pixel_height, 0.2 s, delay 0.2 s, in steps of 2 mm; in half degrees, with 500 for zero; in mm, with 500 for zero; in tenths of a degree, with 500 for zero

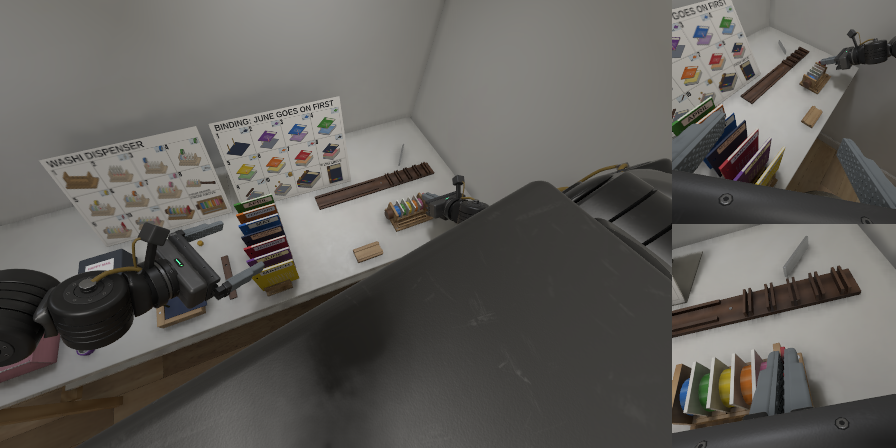R 311 733 524, -29 60 75, 93 0 36, 4. L -187 448 204, 55 53 65, 74 6 -67, 110. Base. Camera 1607, 0 87 49, 100 0 0

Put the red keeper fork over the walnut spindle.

R426196437500500500512 L235246579 B500500500
